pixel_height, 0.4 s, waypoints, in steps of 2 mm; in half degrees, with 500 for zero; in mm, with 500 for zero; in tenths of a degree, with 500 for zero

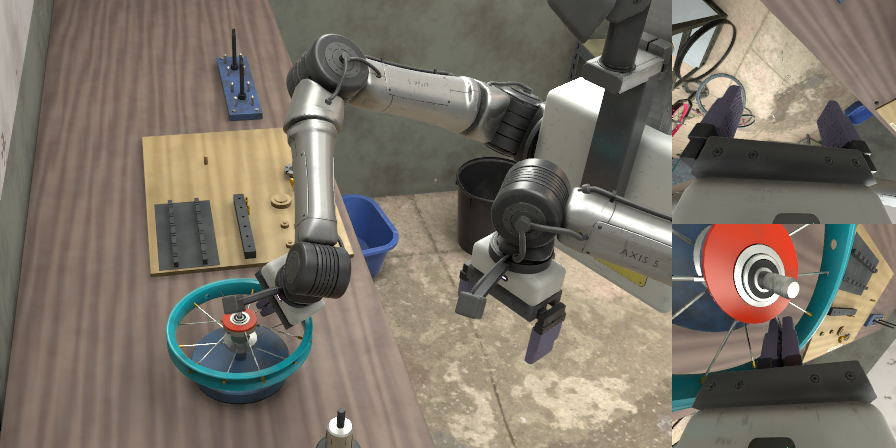R -59 894 996, -39 79 47, -53 -61 59, 2. L 230 690 748, 0 100 0, -64 0 77, 94. Base. Camera 1830, 3 60 80, 100 -5 0

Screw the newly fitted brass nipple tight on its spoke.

R270303467487495481498 L504322570 B500500500
